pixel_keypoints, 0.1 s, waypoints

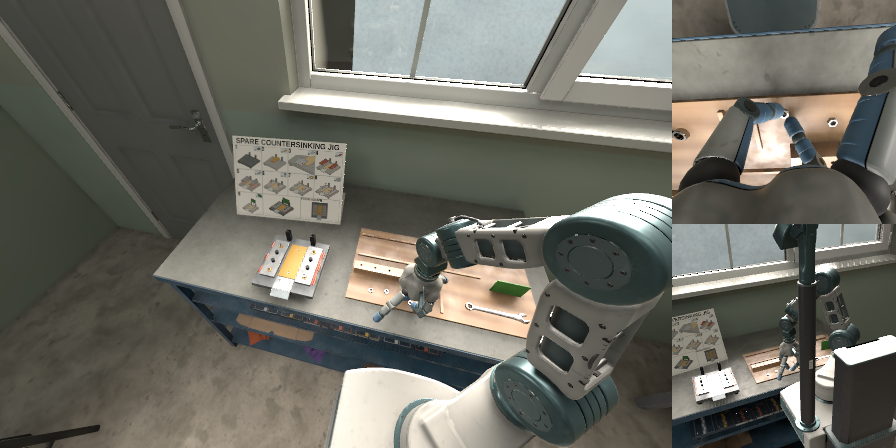R 222 225 735, 0 67 74, -47 -66 59, 9, tips 0 -14 158, 124 0 138, 0 14 157, -124 0 138. Base. Camera 727, 0 -67 -74

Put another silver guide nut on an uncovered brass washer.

R584582500576617503572608496t500503500i500500500m500497500r500500500 B500500500
